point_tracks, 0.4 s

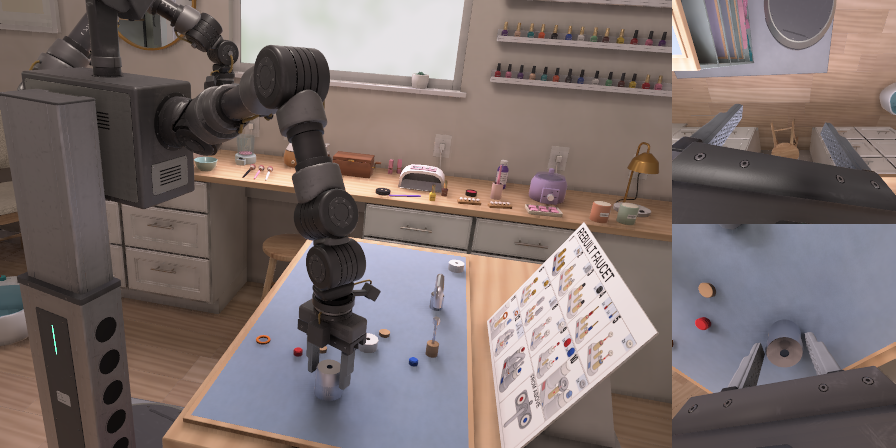R -12 256 912, -6 93 36, 79 27 -55, 58. L -345 -310 1622, -6 93 36, -90 -21 39, 110. Base. Camera 619, 6 -93 -36
0: (331.7, 310.8, 0.868)
1: (310.5, 361.9, 0.934)
2: (346.0, 381.0, 0.891)
10: (222.2, 82.1, 1.579)
11: (205.8, 119.3, 1.647)
12: (240.3, 125.1, 1.597)
base: (0.000, 0.000, 0.000)

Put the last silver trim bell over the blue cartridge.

0: (331.9, 312.4, 0.870)
1: (310.6, 363.3, 0.935)
2: (346.0, 382.4, 0.892)
10: (222.1, 82.1, 1.579)
11: (205.7, 119.4, 1.647)
12: (240.2, 125.1, 1.597)
